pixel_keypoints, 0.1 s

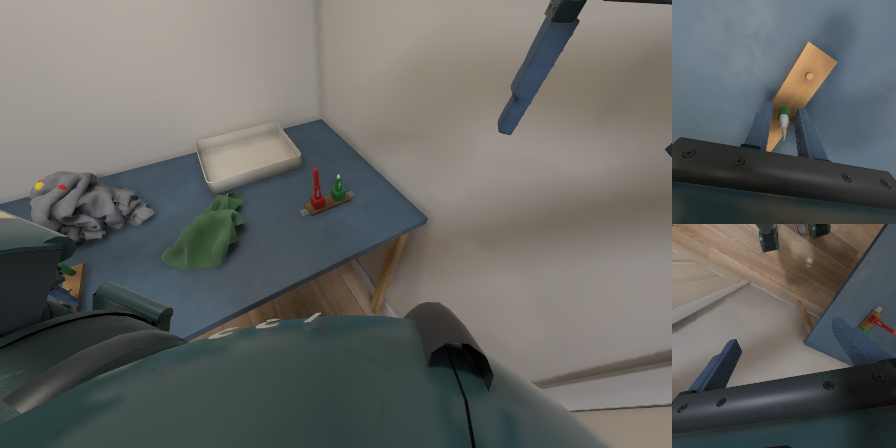R 202 -74 186, 0 64 77, -94 -26 22, 110. L -591 179 517, -1 65 76, -69 55 -47, 27. Base. Head 20 50. Camera 535, 0 -64 -77

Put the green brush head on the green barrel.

L168583498218629507234615490 E499500
